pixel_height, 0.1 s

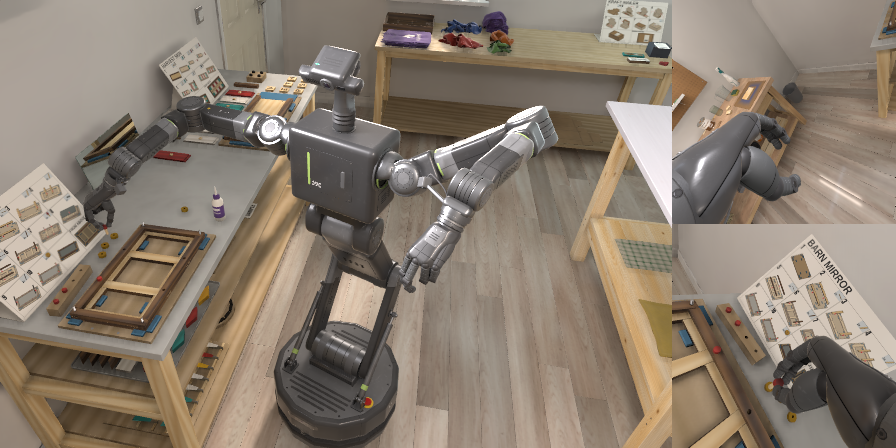R -705 959 1210, -1 100 0, -95 -1 -32, 6, tips 15 35 124, 23 57 126, 7 56 125, -10 42 56, -22 42 51. L 190 757 777, 0 100 0, 75 0 66, 46, tips 15 -16 124, 24 -77 125, 6 -77 125, -10 -40 66, -22 -39 60. Base. Camera 1119, 1 62 79, 100 -1 0

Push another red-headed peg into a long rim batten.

R115231116500500499494t501512496i498493498m500494497r500500501l501500500 L418277362500500500501t500500500i500501500m500500500r500500500l500500499 B500500500
